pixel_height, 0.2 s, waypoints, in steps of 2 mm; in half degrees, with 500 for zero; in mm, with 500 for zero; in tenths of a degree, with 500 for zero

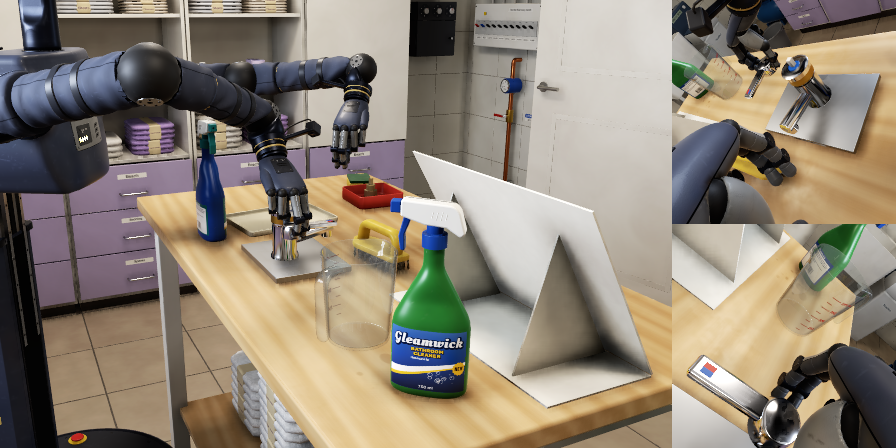R -82 396 1256, 0 100 0, 45 0 -89, 38, tips 15 19 124, 24 72 125, 6 72 125, -10 41 58, -22 41 52. L 18 330 1560, 0 100 0, 25 0 97, 38, tips 15 -21 124, 24 -73 126, 6 -73 125, -10 -40 66, -22 -39 60. Base. Camera 1382, 0 30 96, 100 0 0

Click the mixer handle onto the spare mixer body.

R288209506500501500485t502522494i499488497m500489497r500501498l500501499 L343159526500500500499t500500500i500500500m500500500r500500500l500500500 B500500500
